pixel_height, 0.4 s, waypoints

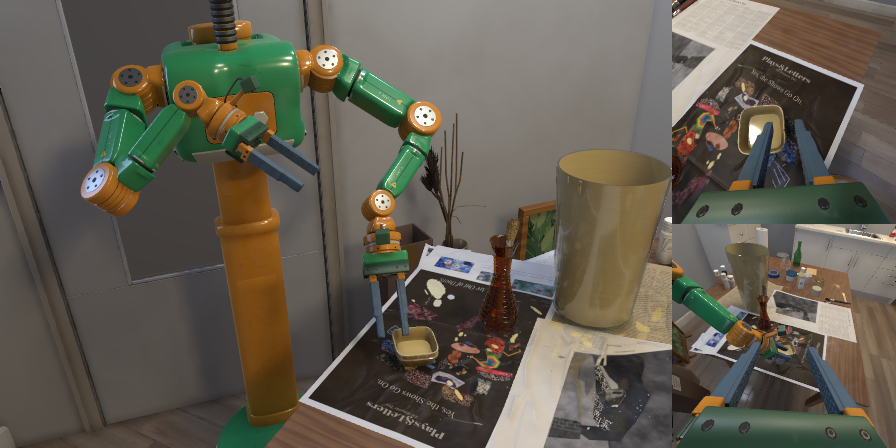R -76 346 907, 79 55 -25, -29 -2 -96, 68. L 62 618 835, 5 76 -65, -100 0 -8, 31. Camera 673, -3 44 90, 100 6 0

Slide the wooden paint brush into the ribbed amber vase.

R303175327 L392339038
